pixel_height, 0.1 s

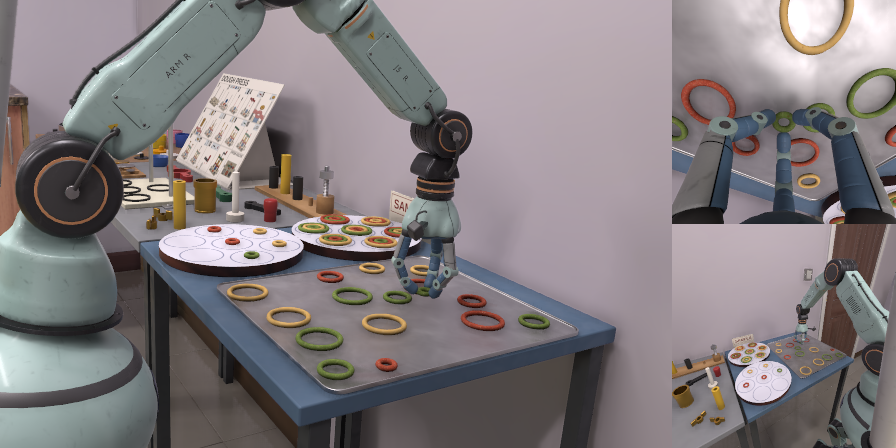R 167 377 1033, 0 100 0, -59 0 81, 24, tips 0 -20 146, 17 10 146, -18 10 146. Base. Camera 419, 1 26 96, 100 -5 0

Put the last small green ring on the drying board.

R402267063500500500485t500503499i497497498m504498499 B500500500
